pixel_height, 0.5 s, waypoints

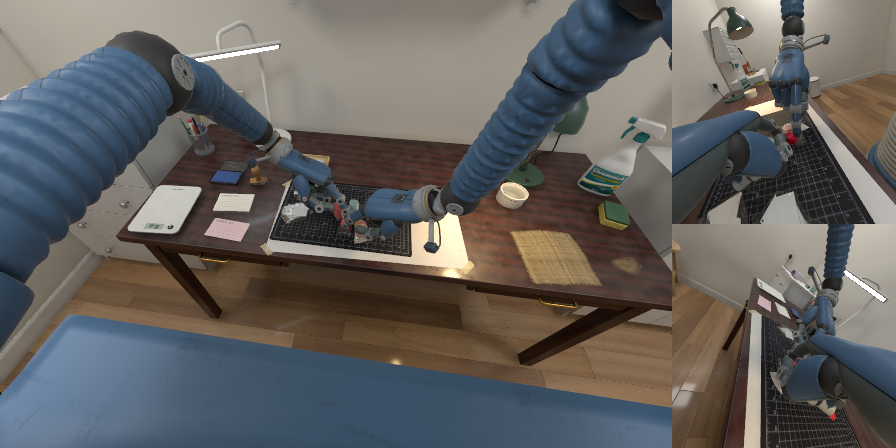R 126 677 522, -3 99 13, -83 -10 55, 0, tips 56 124 151, 49 175 194, 9 64 103, -19 60 95. L -62 684 627, 9 96 -28, -100 9 0, 0, tips 56 -124 151, 50 -175 194, 9 -65 103, -18 -60 95. Camera 703, 0 76 65, 100 0 0

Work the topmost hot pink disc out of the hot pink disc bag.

R376237024500501499500t500500500i500499500m500500501r500500500 L316214021500501500500t499499500i501500500m500500500r500500500
